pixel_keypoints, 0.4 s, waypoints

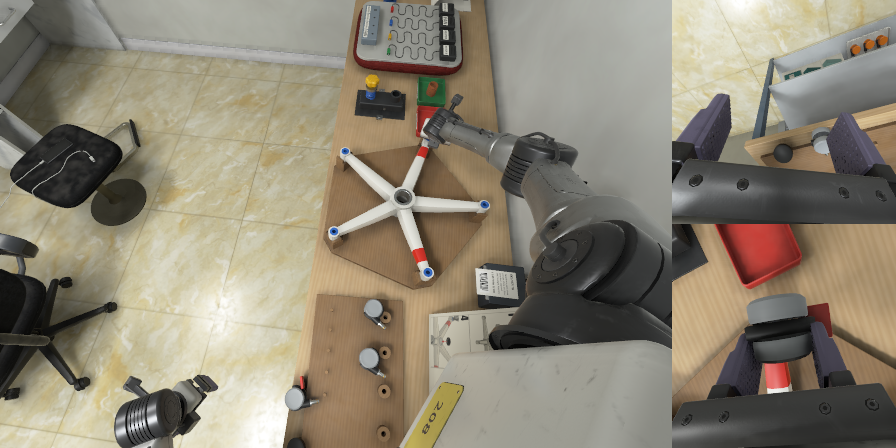R 328 -289 1011, 24 -13 96, 92 34 -18, 49. L -317 398 681, 0 41 91, 62 -72 32, 94. Base. Head -52 66. Camera 952, 0 -41 -91

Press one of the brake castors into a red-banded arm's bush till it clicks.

R602360500585362501611374499 L329780500 B500500500
